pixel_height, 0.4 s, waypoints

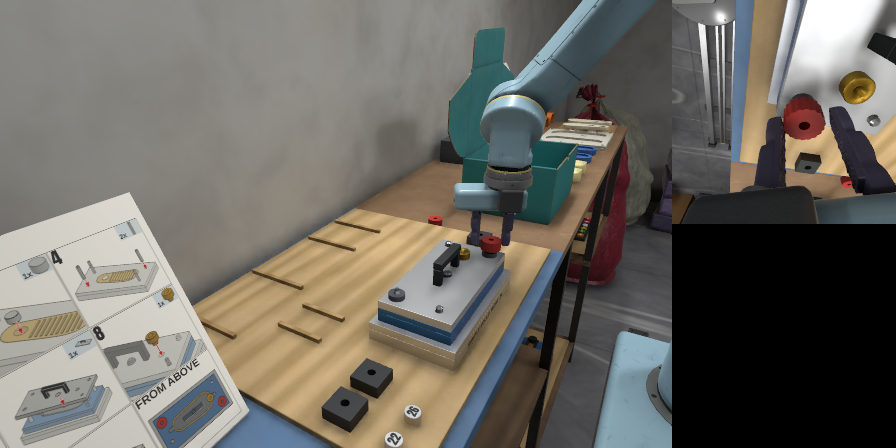R 252 325 661, 1 100 0, -99 1 16, 35. Camera 432, -2 40 92, 100 5 0

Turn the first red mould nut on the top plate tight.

R499239106500558500487
